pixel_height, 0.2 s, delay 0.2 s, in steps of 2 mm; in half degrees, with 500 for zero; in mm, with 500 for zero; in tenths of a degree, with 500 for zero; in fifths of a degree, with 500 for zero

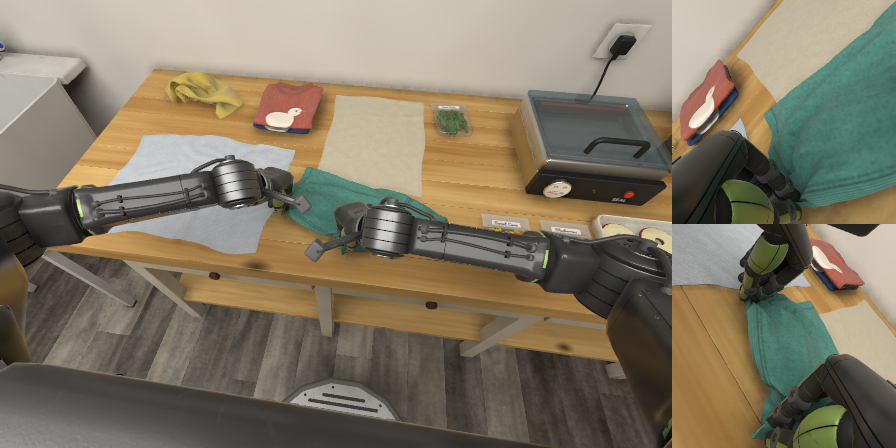R 25 565 324, 1 100 0, -33 1 94, 0, tips 16 39 125, 22 52 126, 9 52 126, -13 47 121, -28 49 109. L -121 566 417, -7 100 3, -31 0 -95, 0, tips 16 -42 125, 21 -54 127, 4 -46 125, -12 -47 122, -28 -49 110. Base. Head 8 56. Camera 1426, 0 83 55, 100 0 0

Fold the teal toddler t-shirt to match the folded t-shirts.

R350233450500500500500t505546472i497474487m496486492r500500500l501500500 L279200444500501500500t506455472i498527486m501512493r500499500l500500500 E499500
